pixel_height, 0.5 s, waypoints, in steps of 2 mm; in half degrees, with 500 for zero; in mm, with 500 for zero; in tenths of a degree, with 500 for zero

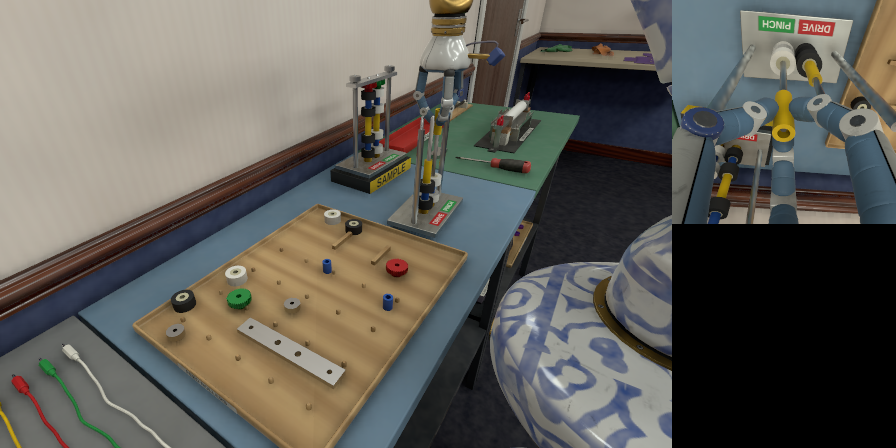R 199 225 768, 0 100 0, -85 0 -52, 10, tips 0 -13 146, 12 6 146, -11 6 146. Base. Camera 1220, -2 52 85, 100 4 0

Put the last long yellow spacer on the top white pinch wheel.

R434145467500500500490t500509496i490494495m510493495 B500500500
